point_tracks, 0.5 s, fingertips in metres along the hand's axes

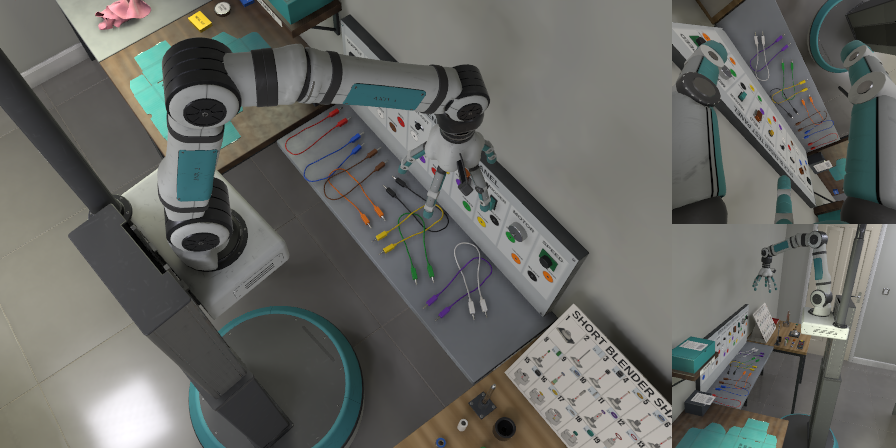R 217 -93 1262, 7 45 89, -66 -65 38, 158, tips 0 -90 147, 85 -28 147, 53 73 147, -53 73 147, -85 -28 147. Base. Camera 1692, -7 -45 -89
0: (454.5, 139.1, 1.155)
1: (483.6, 204.2, 1.228)
2: (415.8, 146.4, 1.296)
3 thumb: (0.000, -0.090, 0.147)
4 index: (0.085, -0.028, 0.147)
5 middle: (0.053, 0.073, 0.147)
6 ring: (-0.053, 0.073, 0.147)
7 little: (-0.085, -0.028, 0.147)
base: (0.000, 0.000, 0.000)

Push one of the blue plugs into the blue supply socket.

0: (453.7, 137.1, 1.157)
1: (482.9, 202.3, 1.230)
2: (415.2, 144.8, 1.298)
base: (0.001, 0.002, 0.000)
